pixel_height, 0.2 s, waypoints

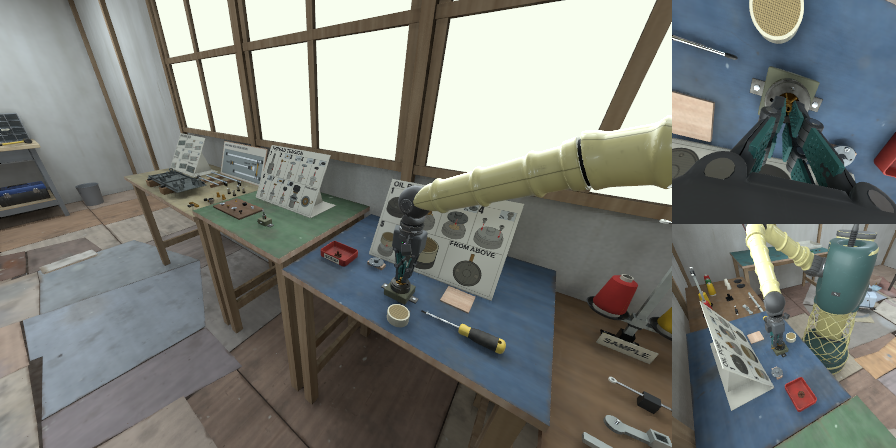R 207 482 613, 0 100 -1, -78 0 62, 9. Base. Camera 552, 0 46 89, 100 0 0

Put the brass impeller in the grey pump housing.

R403272068500500500517 B500500500
